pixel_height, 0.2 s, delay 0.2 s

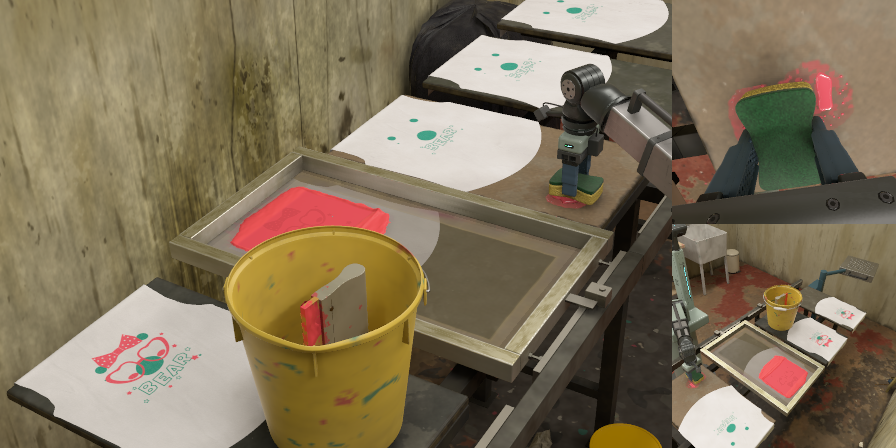R 419 1062 1756, 0 100 0, 56 0 83, 51. Camera 1091, -3 54 84, 100 6 0

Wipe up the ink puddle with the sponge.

R574187018500500500498
